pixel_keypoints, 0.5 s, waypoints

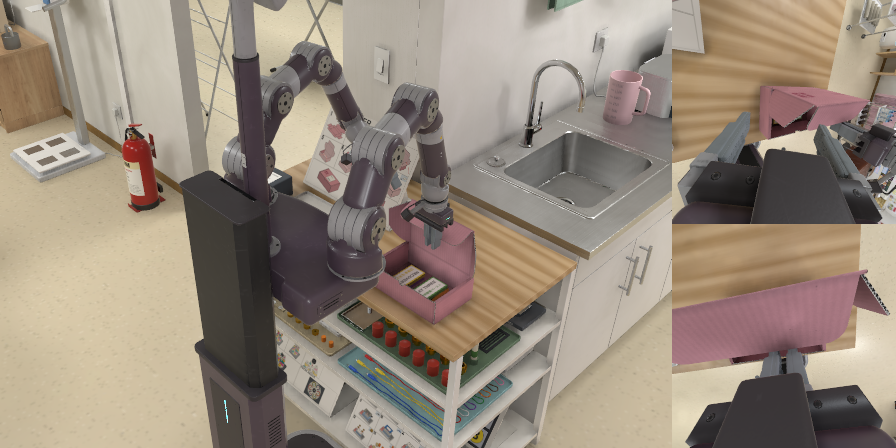R 261 48 2040, 5 78 62, 68 43 -59, 12. L 144 -110 2182, 47 86 21, 50 -7 -86, 92. Base. Camera 1393, -1 -82 -57

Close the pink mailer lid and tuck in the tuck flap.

R631496447608531456624553454 L534390495564442495541448495 B500500500
